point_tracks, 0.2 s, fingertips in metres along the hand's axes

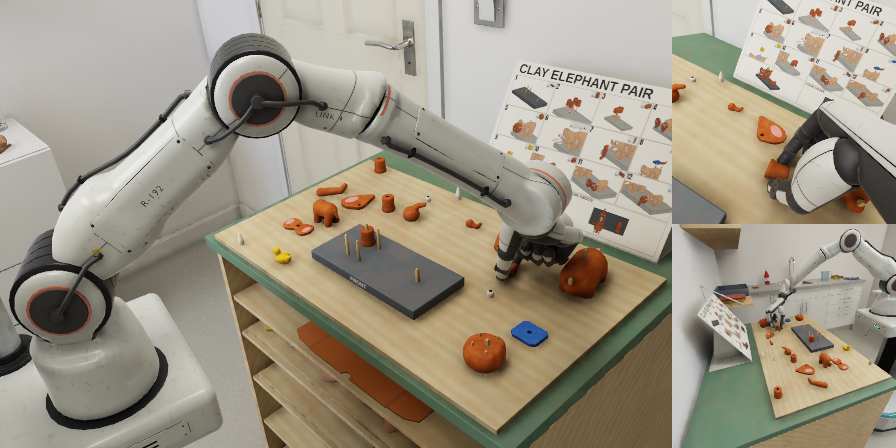R 312 74 1157, -13 71 70, 68 -45 58, 9, tips 22 45 177, 22 87 178, 9 62 105, -14 57 93, -30 56 84. Base. Camera 730, -11 -85 -52
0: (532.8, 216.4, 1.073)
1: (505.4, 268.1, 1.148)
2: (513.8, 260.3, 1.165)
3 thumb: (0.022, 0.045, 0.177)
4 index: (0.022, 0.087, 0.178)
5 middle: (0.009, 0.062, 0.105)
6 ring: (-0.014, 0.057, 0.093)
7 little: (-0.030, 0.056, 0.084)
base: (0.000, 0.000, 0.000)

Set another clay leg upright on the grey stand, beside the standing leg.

0: (532.5, 216.9, 1.073)
1: (506.5, 267.3, 1.151)
2: (512.3, 261.9, 1.163)
3 thumb: (0.024, 0.075, 0.165)
4 index: (0.027, 0.059, 0.166)
5 middle: (0.009, 0.062, 0.100)
6 ring: (-0.014, 0.057, 0.089)
7 little: (-0.029, 0.056, 0.080)
